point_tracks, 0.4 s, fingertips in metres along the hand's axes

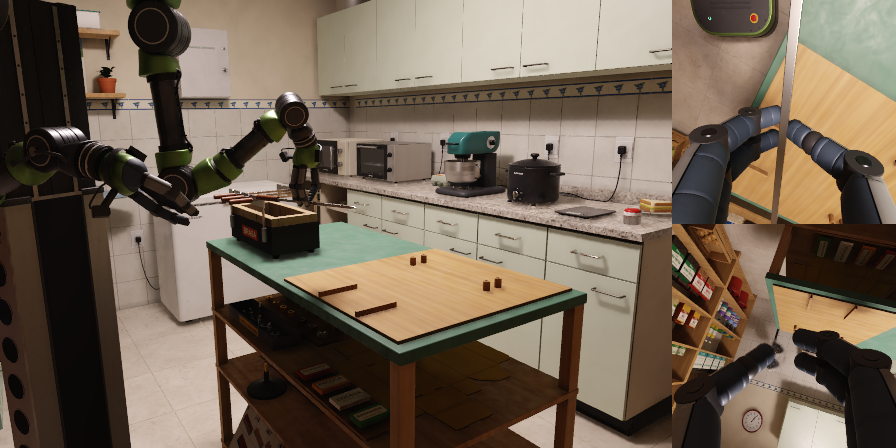R -255 -21 883, 77 52 36, -52 19 83, 15, tips 0 -17 145, 12 16 146, -12 16 147. L -79 -61 1353, -4 99 10, 56 -6 82, 0, tips 0 9 144, 12 -9 146, -12 -9 147. Base. Camera 440, -2 -98 -20
0: (120.9, 171.2, 0.840)
1: (188.5, 208.3, 0.869)
2: (182.7, 212.6, 0.898)
3 thumb: (0.000, -0.017, 0.145)
4 index: (0.012, 0.016, 0.146)
5 middle: (-0.012, 0.016, 0.147)
10: (306.6, 153.5, 1.341)
11: (307.3, 199.7, 1.361)
12: (302.5, 199.8, 1.344)
13 thumb: (0.000, 0.009, 0.144)
14 index: (0.012, -0.009, 0.146)
15 middle: (-0.012, -0.009, 0.147)
base: (0.000, 0.000, 0.000)

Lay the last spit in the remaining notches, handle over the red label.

0: (120.6, 171.1, 0.840)
1: (188.3, 208.1, 0.869)
2: (182.4, 212.5, 0.899)
4 index: (0.012, 0.015, 0.146)
10: (290.3, 151.2, 1.453)
11: (291.1, 193.8, 1.473)
12: (288.2, 194.0, 1.455)
13 thumb: (0.000, -0.014, 0.130)
14 index: (0.012, 0.012, 0.135)
15 middle: (-0.012, 0.013, 0.135)
